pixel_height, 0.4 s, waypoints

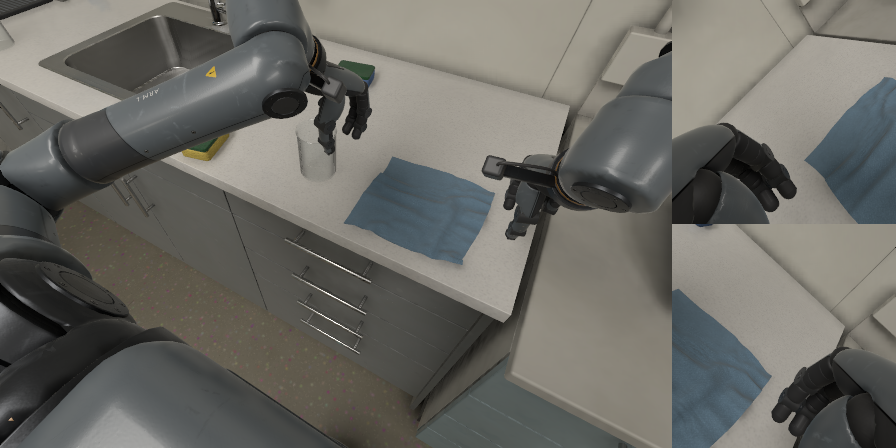R 255 384 315, 0 100 -1, 38 1 92, 37, tips 17 20 123, 26 74 124, 6 74 125, -13 40 67. L 8 345 445, -1 100 0, -65 -1 -76, 38, tips 17 -19 123, 26 -74 124, 6 -74 124, -13 -40 66. Camera 490, 0 79 62, 100 0 0

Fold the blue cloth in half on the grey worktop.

R480204056502498499501t500499500i500500500m500500499r500500500 L379164065501498499500t500499500i500500500m500500500r500500500
